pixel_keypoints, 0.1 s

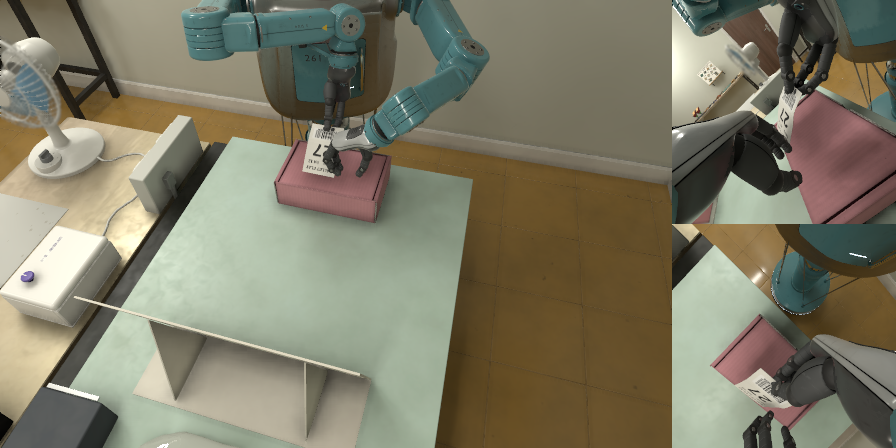R -17 -223 1051, -21 98 -6, 18 10 98, 0, tips 16 41 124, 22 50 125, 3 52 125. L 29 -121 1022, -1 62 78, 96 22 -16, 30, tips 15 -24 124, 21 -69 126, 4 -69 125. Base. Camera 850, -3 -63 -78

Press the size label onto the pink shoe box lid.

R503279500t504526487i497481490m501491495 L514354500524421500500413501t500500500i500500500m500499501
